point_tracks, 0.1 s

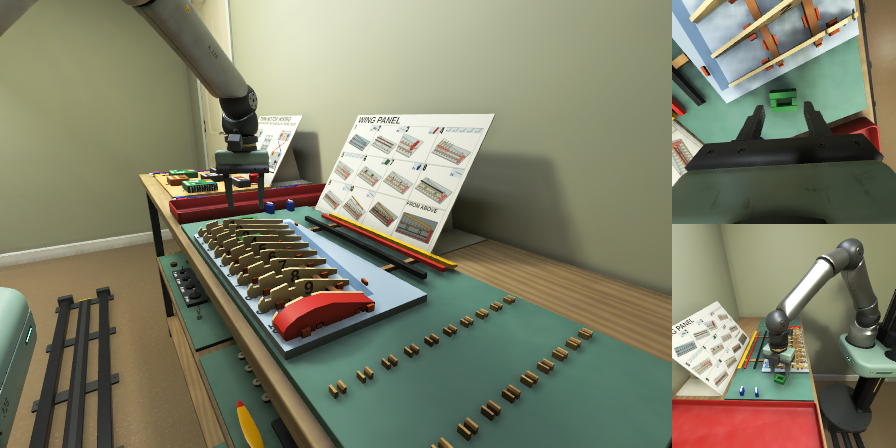R -207 -46 758, -1 95 30, -98 6 -21, 56. Camera 250, 1 -95 -30
0: (241.3, 149.9, 0.722)
1: (262.1, 202.3, 0.765)
2: (228.1, 203.7, 0.750)

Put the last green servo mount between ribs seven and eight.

0: (241.4, 152.2, 0.723)
1: (262.2, 204.3, 0.767)
2: (228.3, 205.8, 0.751)
